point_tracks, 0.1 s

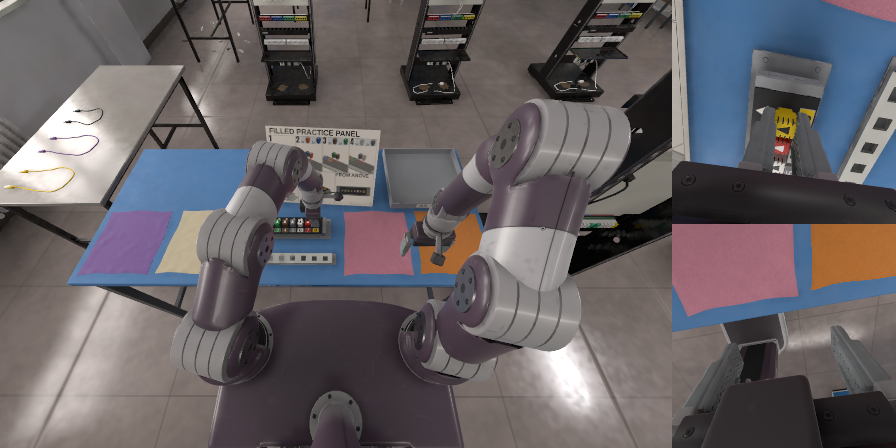R 246 76 718, 0 53 85, 100 0 0, 94. L -77 -12 936, 0 51 86, -1 86 -51, 21. Base. Camera 854, 0 -52 -85
0: (434.2, 228.3, 0.616)
1: (400.4, 249.5, 0.718)
2: (439.9, 249.4, 0.718)
10: (312.1, 201.1, 0.833)
11: (314.2, 224.5, 0.925)
12: (314.8, 215.3, 0.946)
base: (0.000, 0.000, 0.000)

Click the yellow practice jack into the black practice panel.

0: (434.2, 228.2, 0.616)
1: (400.4, 249.4, 0.718)
2: (439.9, 249.3, 0.718)
10: (312.2, 202.0, 0.837)
11: (314.5, 222.9, 0.934)
12: (314.8, 218.4, 0.945)
